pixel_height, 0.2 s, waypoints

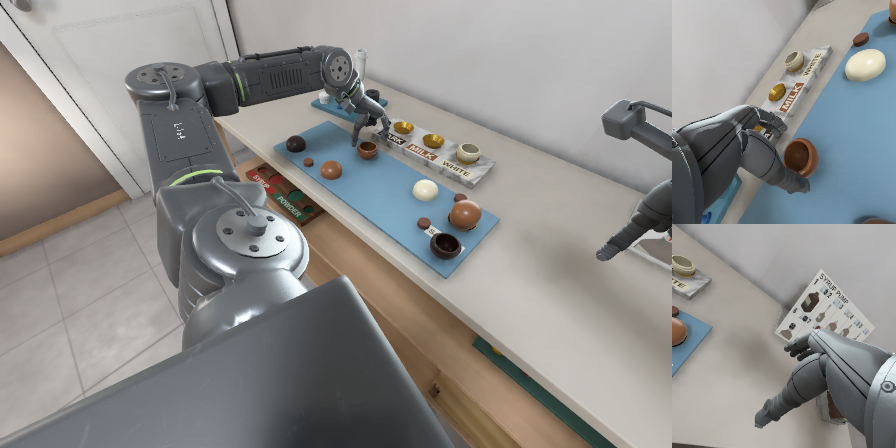R 333 239 182, 0 100 0, 88 0 47, 81, tips 13 -10 103, 18 89 104, 3 90 105, -11 90 102, -24 88 86. L 84 379 593, 0 100 0, -93 0 -36, 69, tips 13 2 105, 20 -80 106, 5 -80 106, -8 -34 55, -18 -33 50. Base. Camera 445, 0 77 64, 100 0 0

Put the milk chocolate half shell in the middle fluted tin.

R632235206500500500500 L368138065500499499500t500500500i500500500m500500500r500500500l500500500 B500500500
